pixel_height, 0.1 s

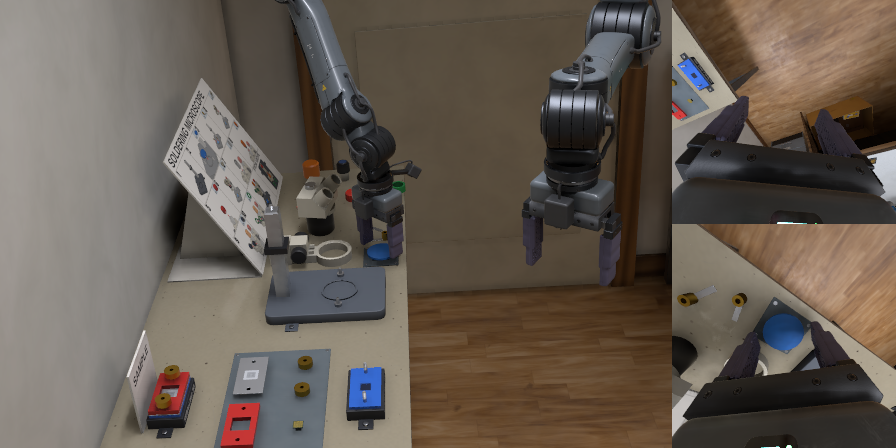R -8 994 1650, 0 100 0, 67 0 -74, 72. L 241 714 1094, 0 100 0, 80 0 -60, 94. Base. Camera 1027, -5 49 87, 100 10 0

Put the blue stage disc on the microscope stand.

R380245026500500500500 L568262313 B500500500
